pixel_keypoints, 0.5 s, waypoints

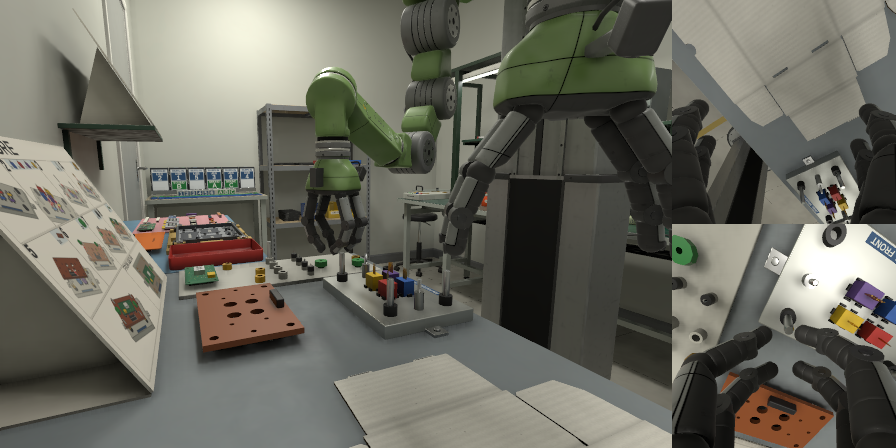R -4 36 650, 1 99 16, 79 9 -61, 19, tips 19 -17 146, 18 17 146, -18 15 145, -18 -14 145. L 165 10 277, 1 99 16, -98 -2 19, 126, tips 18 74 147, 18 -74 147, -18 -74 147, -18 74 147. Base. Camera 228, -1 -99 -16

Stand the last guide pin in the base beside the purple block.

R429421704424504698439506701t500499500i500501500m500502501r500496501 L730267501
